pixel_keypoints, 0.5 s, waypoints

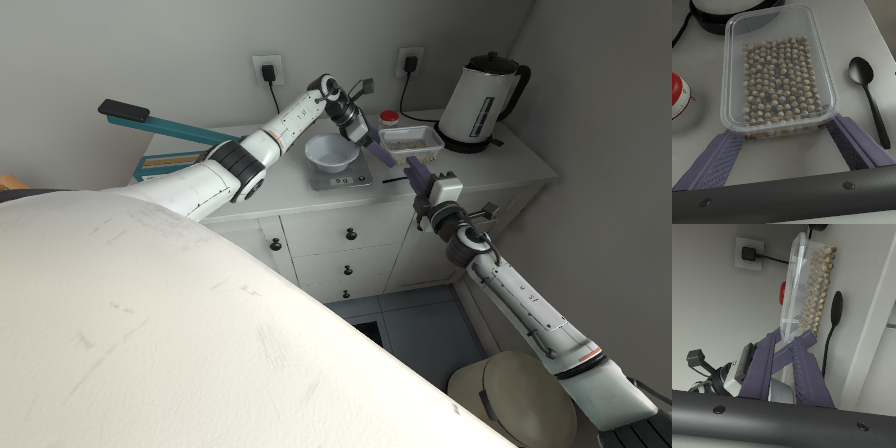R 188 -145 609, -19 -72 67, 2 68 74, 21. L 150 -217 727, 70 35 63, 16 78 -61, 94. Camera 459, 0 -62 -79

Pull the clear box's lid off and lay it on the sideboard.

R591459535572402526569422526 L524361482554413492545382480
